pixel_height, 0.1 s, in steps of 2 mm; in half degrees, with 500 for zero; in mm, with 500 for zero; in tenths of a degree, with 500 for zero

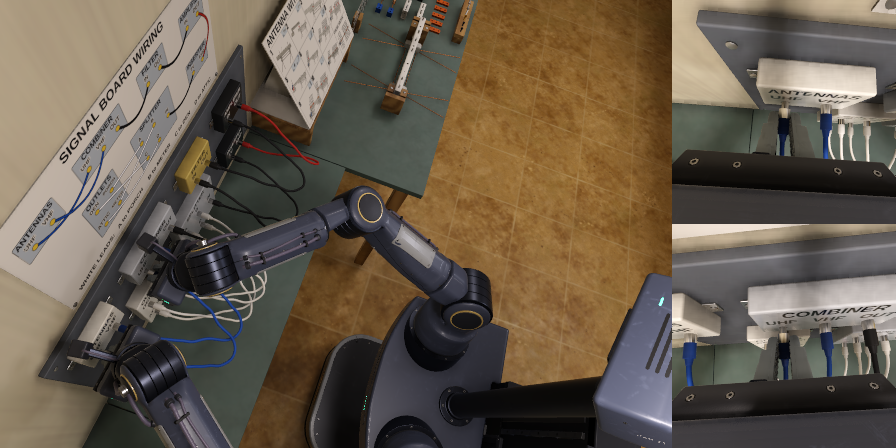R -222 872 258, -57 80 18, 31 0 95, 13. L -274 872 101, -53 83 18, 33 0 95, 13. Base. Camera 1985, 14 91 40, 99 -15 0

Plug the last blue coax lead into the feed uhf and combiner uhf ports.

R152272557500500501488 L108354557500500501487 B500500500
